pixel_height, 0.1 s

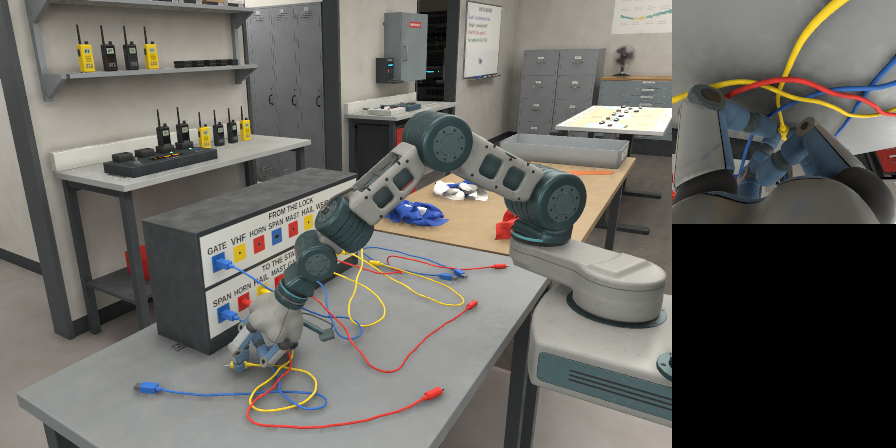R -178 561 865, -51 86 4, -66 -37 -66, 23, tips 0 -25 127, -23 0 98, 0 18 156, -18 0 156. Base. Camera 571, -1 31 95, 100 2 0

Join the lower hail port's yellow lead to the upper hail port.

R248364008500500500485t500500500i500500500m500481489r520500488 B500500500
